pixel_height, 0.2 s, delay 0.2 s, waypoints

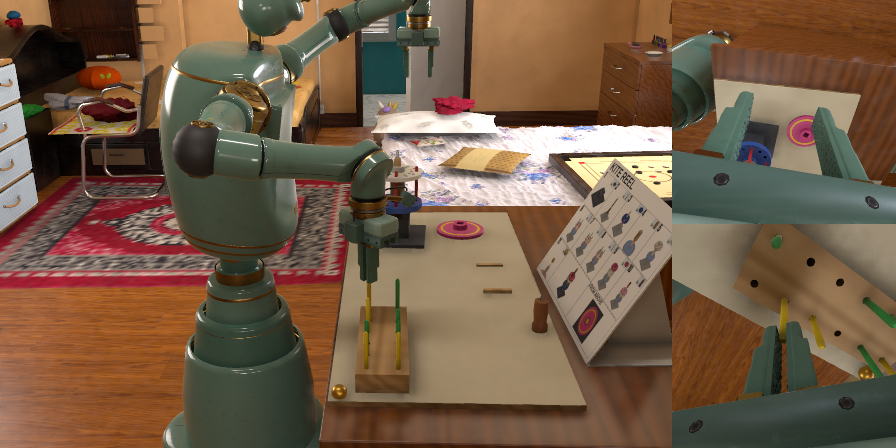R 46 587 1293, 0 100 0, 66 0 -75, 7. L 217 356 2110, 1 100 0, 98 -1 -18, 52. Base. Camera 730, -1 35 94, 100 3 0

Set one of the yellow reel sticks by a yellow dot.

R382241183500501501493 L418072374500501501500 B500501500
